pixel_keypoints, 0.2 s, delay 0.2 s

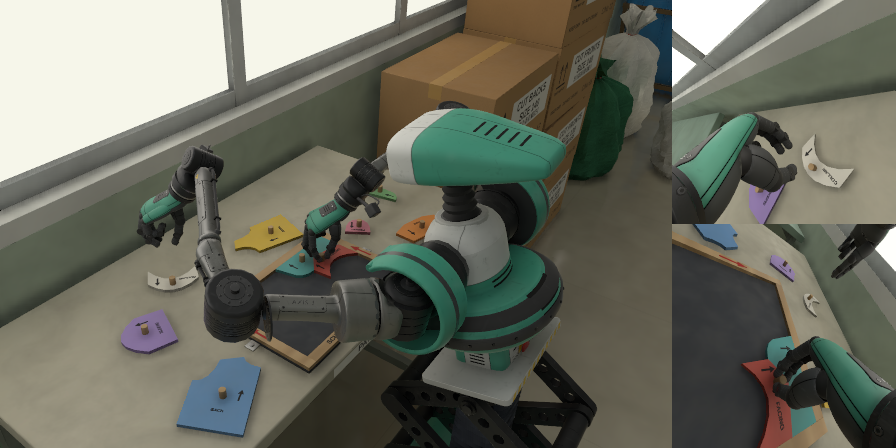R -32 72 1439, -3 82 58, -96 13 -24, 5, tips 16 37 124, 24 56 125, 6 58 125, -10 43 57, -22 42 52. L -366 33 1315, -1 83 55, 100 2 -2, 22, tips 15 -28 124, 24 -65 125, 7 -65 125, -10 -40 66, -21 -39 60. Base. Camera 891, 1 -83 -55

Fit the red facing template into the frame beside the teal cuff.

R485482501489544500481545501t499500500i500499500m500500501r500499500l500500500 L324457505340528506323528504t500500500m500500500r500500500l500500500 B500500500
